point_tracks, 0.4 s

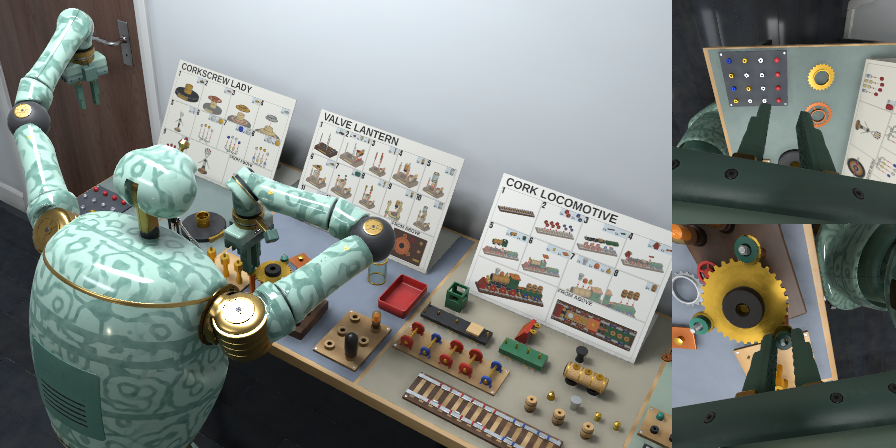R -191 91 1796, -2 80 60, -60 47 -64, 16. L -642 -318 2074, -3 80 60, 75 -38 54, 28. Base. Camera 1299, 2 -80 -60
0: (247.9, 220.7, 1.723)
1: (255.6, 259.2, 1.807)
2: (244.7, 267.3, 1.784)
10: (80.6, 58.1, 2.002)
11: (96.4, 98.0, 2.087)
12: (79.6, 103.5, 2.061)
base: (0.000, 0.000, 0.000)

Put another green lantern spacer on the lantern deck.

0: (248.2, 224.6, 1.729)
1: (253.4, 264.6, 1.808)
2: (247.4, 269.2, 1.795)
